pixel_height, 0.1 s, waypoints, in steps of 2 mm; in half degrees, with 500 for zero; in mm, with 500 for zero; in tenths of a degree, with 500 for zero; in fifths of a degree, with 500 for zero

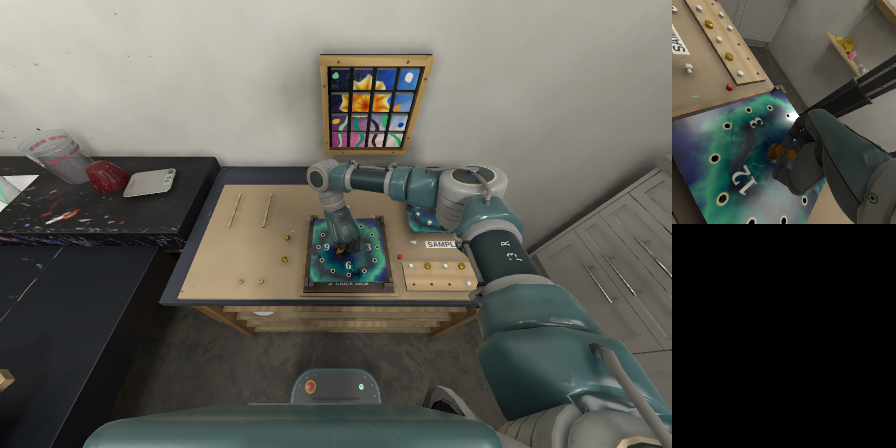R 33 580 344, 0 100 0, 47 0 -88, 4, tips 18 33 107, 18 59 108, 7 45 63, -10 42 57, -22 42 51. Base. Head 0 54. Camera 1454, 0 81 59, 100 0 0

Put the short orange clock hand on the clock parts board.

R346244436500500500496t500506497i502492496m500500500r501499501l501500500 B500500500
